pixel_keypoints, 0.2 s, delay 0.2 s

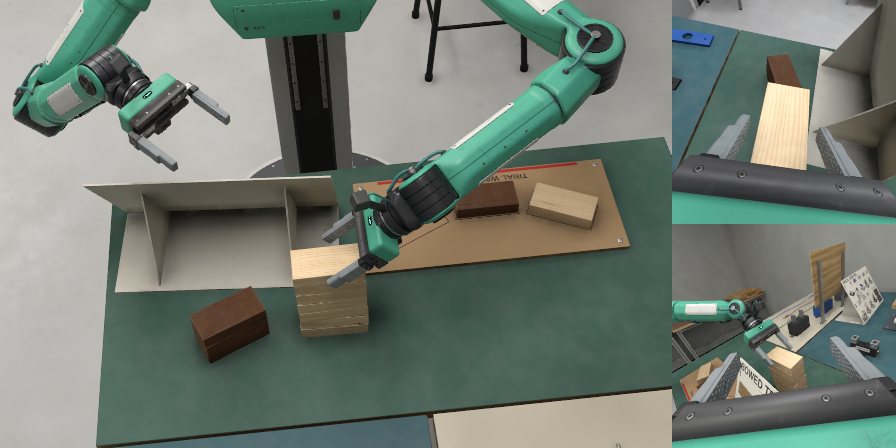R -222 -135 1576, 77 56 -30, -64 65 -42, 110. L -4 57 1635, -71 49 51, -10 -78 62, 82. Base. Camera 1516, -5 -61 -79

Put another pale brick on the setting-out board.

R308314500389336500332410500 L543503505488523503494591506 B500500500
